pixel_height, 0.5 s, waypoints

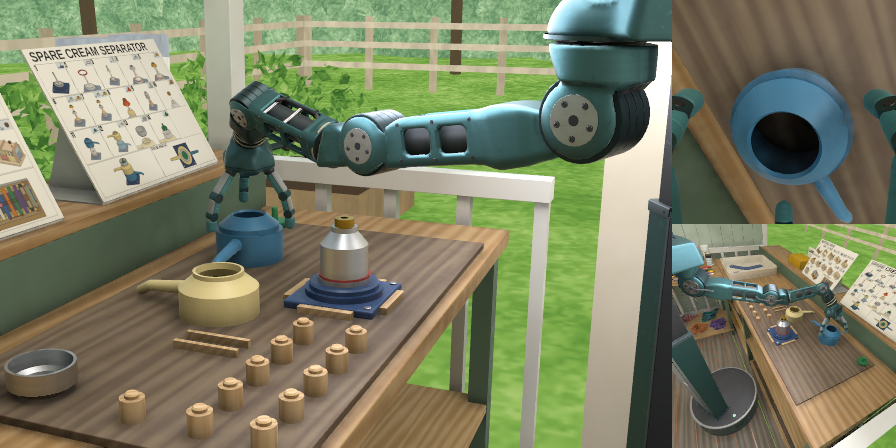R -161 392 1554, -5 98 19, 21 19 -96, 146, tips 0 -82 153, 70 40 153, -71 41 152. Base. Camera 491, 0 26 97, 100 0 0

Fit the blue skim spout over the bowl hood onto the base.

R248232060500500500501t500500500i500500500m500500500
